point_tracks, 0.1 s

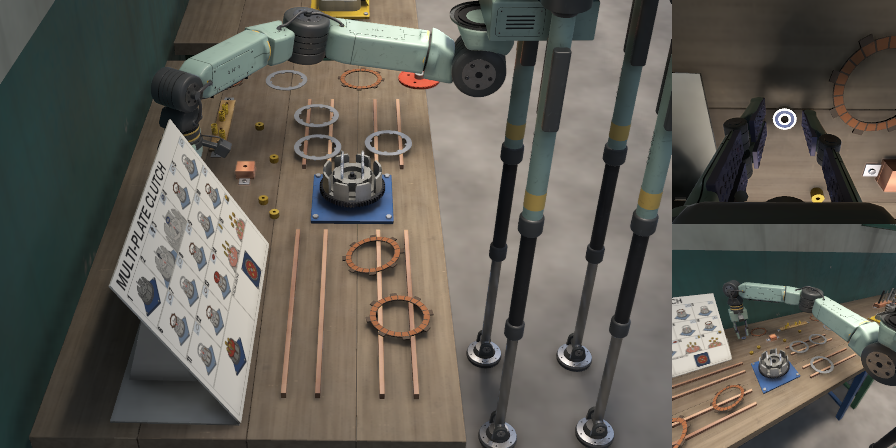R -276 -39 1749, 1 80 60, 2 -60 80, 36. Base. Camera 1052, -1 -80 -60
0: (183.8, 149.5, 1.676)
1: (188.3, 211.5, 1.726)
2: (192.5, 194.2, 1.771)
base: (0.000, 0.000, 0.000)

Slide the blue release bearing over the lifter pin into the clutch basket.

0: (184.0, 153.1, 1.682)
1: (188.6, 214.8, 1.732)
2: (192.8, 197.5, 1.777)
